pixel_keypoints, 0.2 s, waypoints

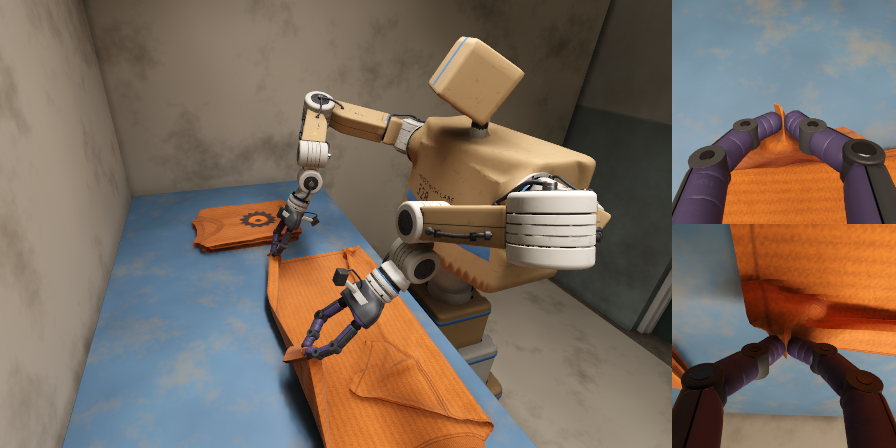R -180 77 1083, -46 84 28, 35 46 -82, 0, tips 0 -7 146, 0 10 147. L -43 213 645, -75 65 5, -34 -46 82, 0, tips 0 8 147, 0 -8 148. Base. Camera 662, 4 -88 -47

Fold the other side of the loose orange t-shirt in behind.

R458486503439534502441539502t500528482i500458470 L534609509482669507485681508t500470481i500542470 B500500500
